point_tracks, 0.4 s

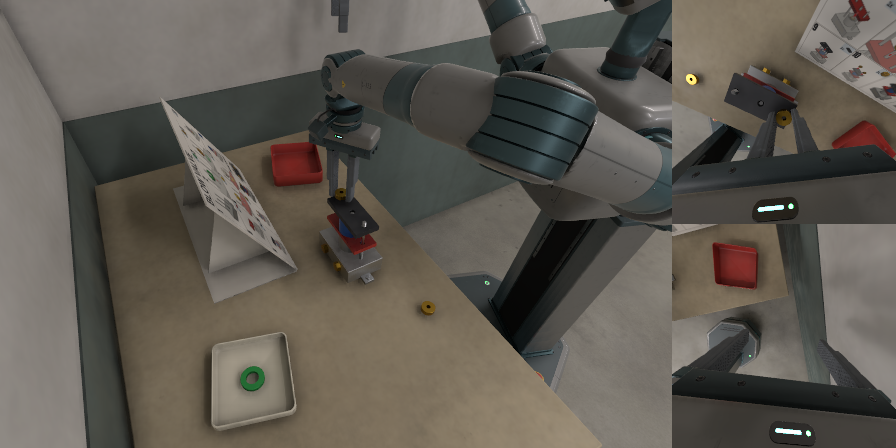R 9 -572 1061, -2 71 71, -15 -70 70, 128. L 12 -69 823, -2 71 71, -90 -32 29, 28. Base. Camera 694, 2 -71 -71
0: (339.3, -32.9, 0.976)
1: (342.3, 27.1, 1.009)
2: (334.3, 9.8, 1.112)
10: (342.6, 143.7, 0.738)
11: (330.8, 187.8, 0.830)
12: (350.8, 194.3, 0.816)
base: (0.000, 0.000, 0.000)

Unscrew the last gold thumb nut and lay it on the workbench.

0: (339.2, -32.8, 0.976)
1: (342.2, 27.1, 1.009)
2: (334.2, 9.9, 1.113)
10: (342.8, 143.8, 0.738)
11: (331.1, 190.3, 0.824)
12: (349.9, 192.0, 0.822)
